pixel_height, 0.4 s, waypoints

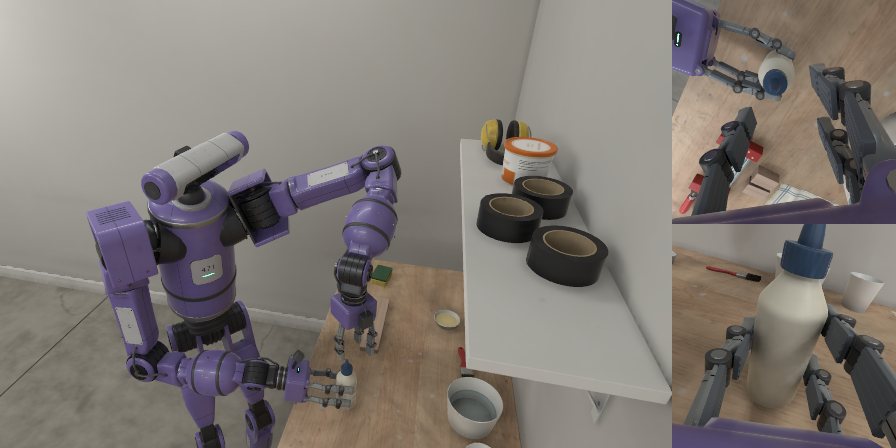R 29 997 814, 99 14 -4, -4 0 -100, 53. L 46 841 811, 0 100 -1, 84 0 55, 60. Camera 1064, 0 50 87, 100 0 0

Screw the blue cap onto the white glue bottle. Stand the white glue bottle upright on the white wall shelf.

R345376108500500500491 L370318260501488500500
